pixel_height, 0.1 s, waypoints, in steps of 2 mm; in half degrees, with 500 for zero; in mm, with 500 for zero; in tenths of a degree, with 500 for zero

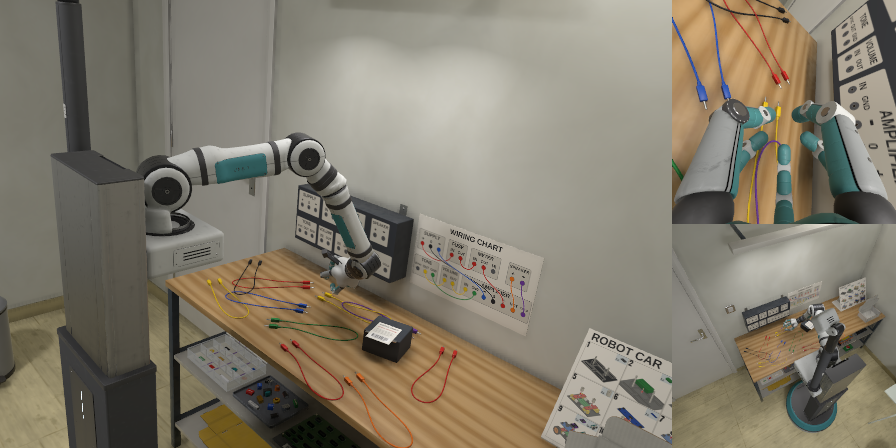R 67 796 1676, -32 56 76, 94 8 33, 43, tips 0 -30 146, 28 -9 147, 17 24 146, -17 24 146, -28 -9 147. Base. Camera 1688, 3 34 94, 100 -9 0

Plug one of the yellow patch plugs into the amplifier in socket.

R334283432483491510499t500500500i501500500m499500500r500500500l500500500 B500500500
